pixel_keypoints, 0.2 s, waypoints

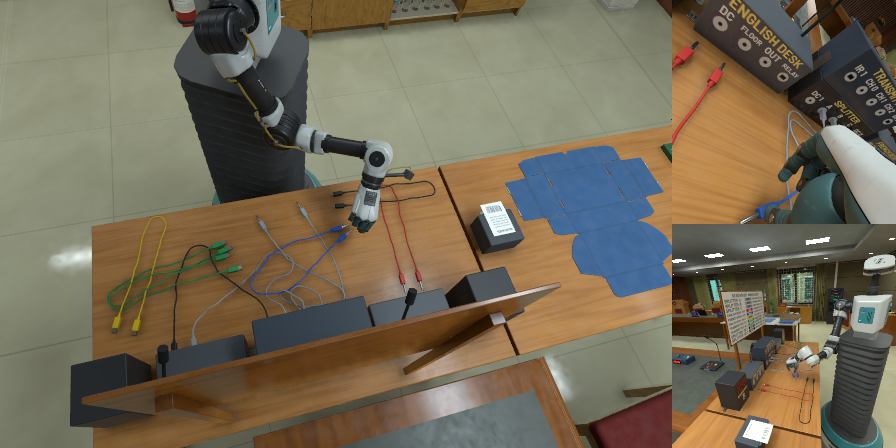R 77 -1 1287, -27 47 84, -3 87 -49, 14, tips 15 27 124, 15 68 125, 6 43 74, -10 41 66, -21 39 60. Base. Camera 1231, 8 -45 -89

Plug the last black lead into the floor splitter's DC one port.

R547460514528481511530499508t500500500i500500501m500500500r500500500l500500500 B500500500
